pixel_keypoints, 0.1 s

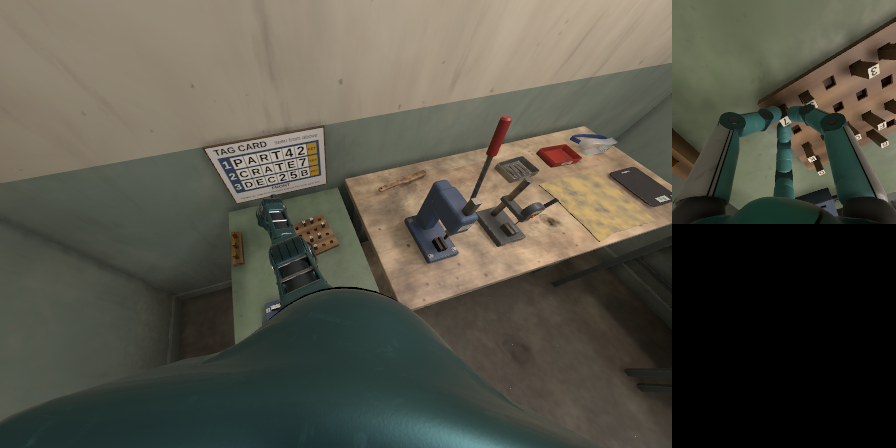R -238 32 945, 11 49 87, 83 43 -35, 10, tips 0 -13 152, 11 7 152, -12 7 152. Base. Camera 858, 0 -54 -84

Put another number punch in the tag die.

R432484485441506484444508489t500507497i491495495m510494495
